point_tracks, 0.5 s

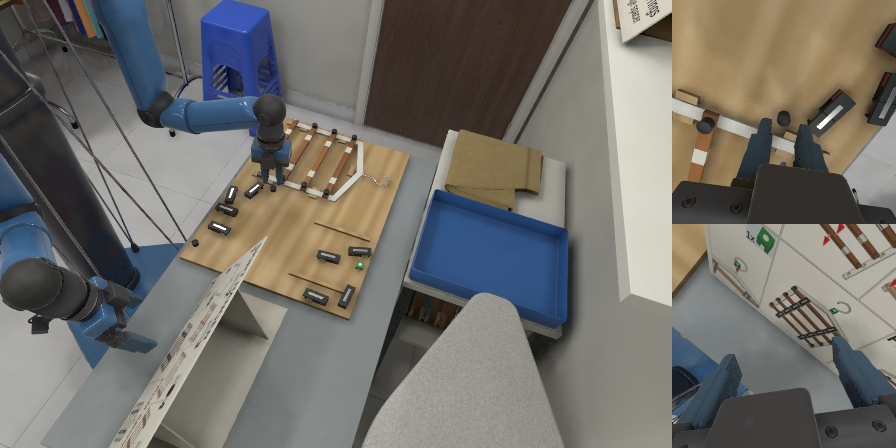R -369 186 814, 33 45 83, 49 67 -55, 94. L -171 -124 1174, -8 61 79, -99 -14 0, 26. Base. Camera 920, 8 -62 -78
0: (87.6, 303.4, 0.714)
1: (131.9, 298.6, 0.846)
2: (146.4, 347.2, 0.783)
10: (270.4, 143.7, 1.079)
11: (263.5, 176.0, 1.174)
12: (280.2, 178.4, 1.174)
base: (0.000, 0.000, 0.000)

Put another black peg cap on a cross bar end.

0: (87.9, 303.4, 0.714)
1: (132.1, 298.6, 0.846)
2: (146.7, 347.2, 0.783)
10: (270.7, 147.5, 1.090)
11: (263.8, 179.3, 1.184)
12: (280.3, 181.7, 1.184)
